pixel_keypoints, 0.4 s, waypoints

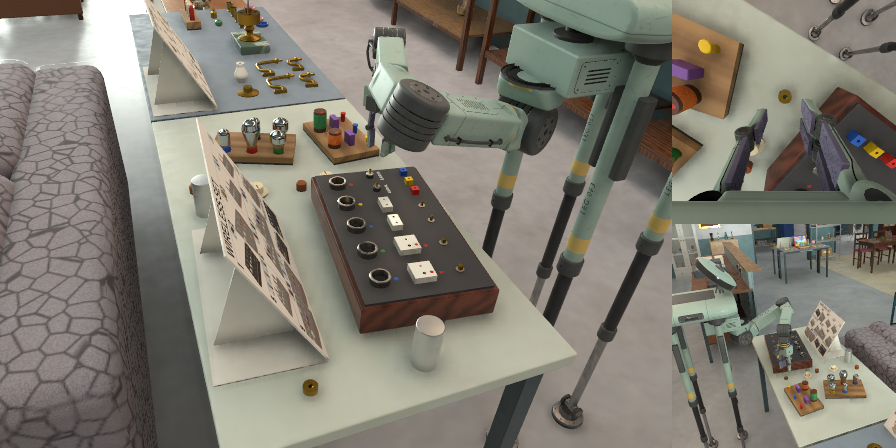R 107 -198 1325, -3 80 60, 73 43 -54, 43. Base. Camera 727, 3 -80 -60

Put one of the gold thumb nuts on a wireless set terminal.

R545351533532408531552422533 B500500500
